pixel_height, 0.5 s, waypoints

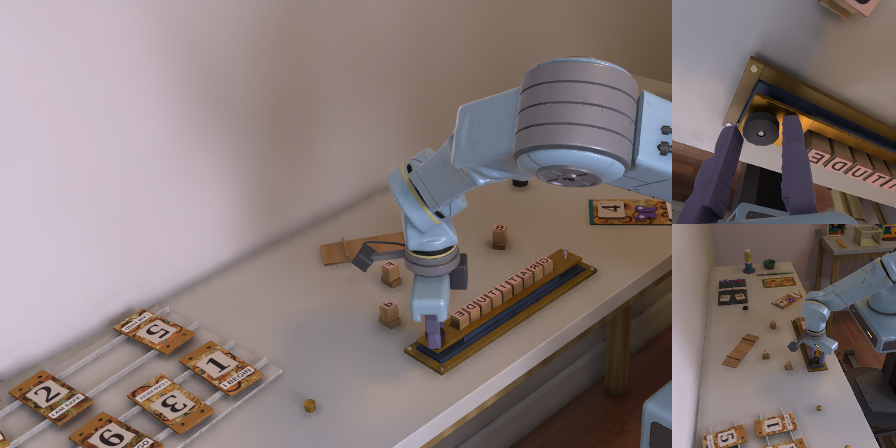R 48 746 1018, 0 100 1, 17 -1 99, 32. Camera 788, -5 50 86, 99 11 0

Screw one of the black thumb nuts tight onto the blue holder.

R423323042500369499500
